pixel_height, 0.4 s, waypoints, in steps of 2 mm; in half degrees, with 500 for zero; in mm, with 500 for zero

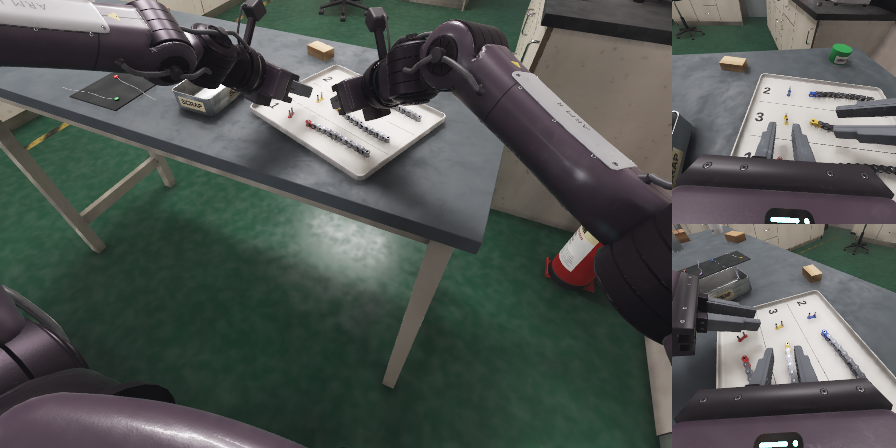R 17 341 590, -40 59 70, 87 0 50, 29. L -69 341 629, 55 56 62, 75 0 -66, 22. Camera 1209, 0 76 65, 100 0 0

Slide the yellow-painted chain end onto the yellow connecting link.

R339104421 L313095421500510499500
